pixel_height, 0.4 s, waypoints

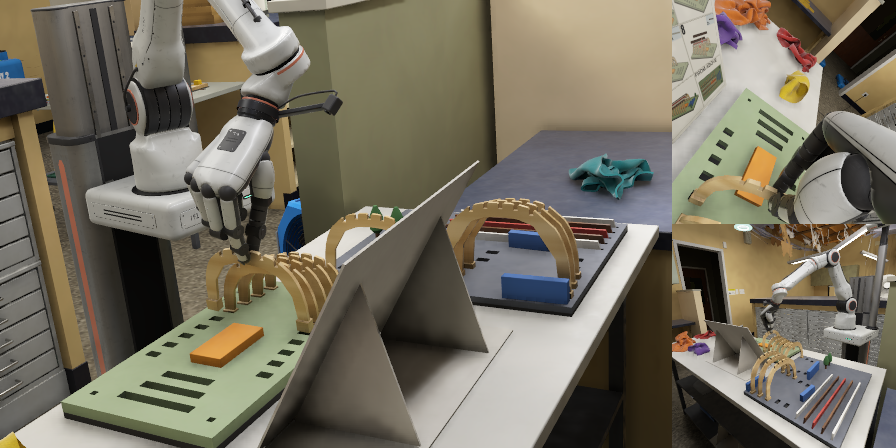R -177 415 1209, -4 99 10, -59 6 -81, 0, tips 21 55 176, 23 75 178, 9 65 89, -15 61 80, -31 59 73. Base. Camera 575, -3 31 95, 100 10 0

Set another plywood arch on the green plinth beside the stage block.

R245251157499501500501t502518494i503482493m500499501r500501500l501500501 B500500500
